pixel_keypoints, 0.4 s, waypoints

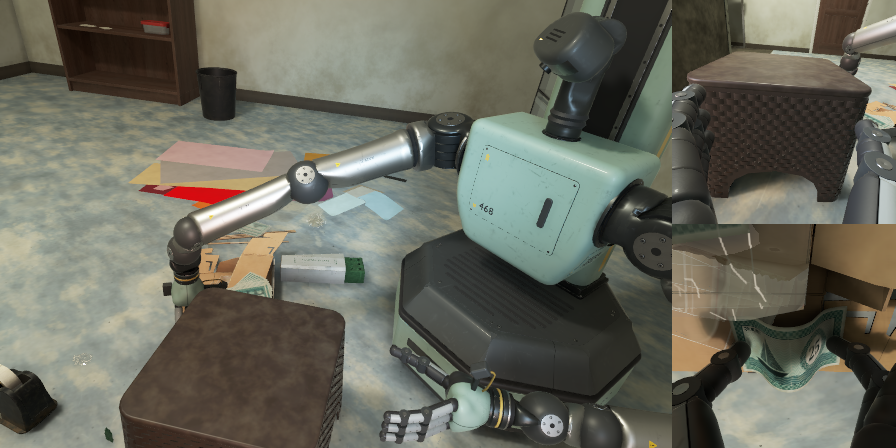R -384 258 1110, -11 86 50, 27 51 -82, 68, tips 0 -40 144, 23 103 129, 0 46 146, -23 102 129. L 98 267 690, -98 -16 12, 19 -50 85, 126, tips 0 76 145, 23 -74 147, 0 -74 147, -23 -74 147. Camera 841, 8 -85 -51

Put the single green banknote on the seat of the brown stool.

R353591501356636484356652519t500521496i500494505m500467494r500494505 L632764500561690500555800500
